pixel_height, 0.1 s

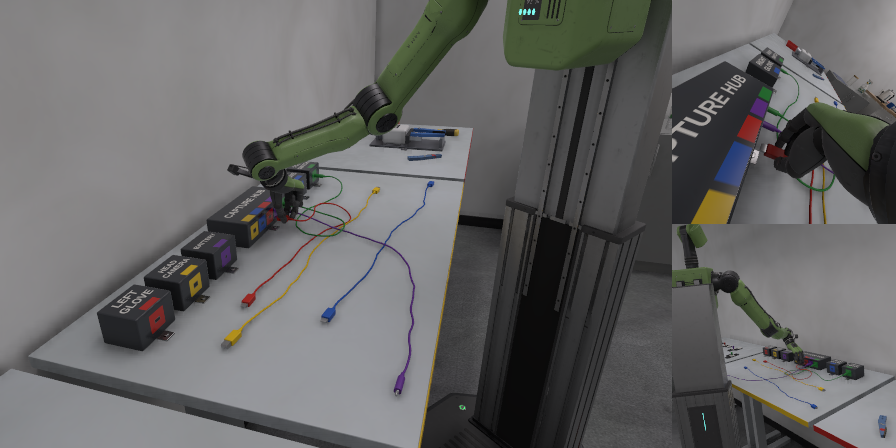R -130 476 1105, 1 99 10, 45 -10 89, 9, tips 15 34 124, 24 60 125, 6 57 125, -10 42 56. Base. Camera 517, 0 41 91, 100 1 0

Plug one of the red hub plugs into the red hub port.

R283215042500501501491t502518493i498490497m500492496r500500500 B500500500
